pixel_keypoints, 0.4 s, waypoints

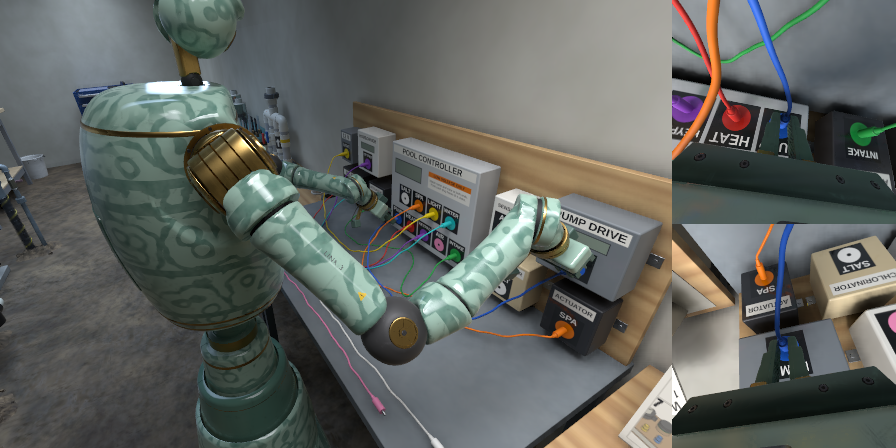R 451 86 689, 65 44 61, -46 -41 79, 12. L 188 -16 1211, 64 43 63, -47 -42 77, 12. Base. Camera 655, -6 -88 -48

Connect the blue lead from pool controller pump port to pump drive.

R714523508741570501719553514 L536466504552486509560494499 B501500500
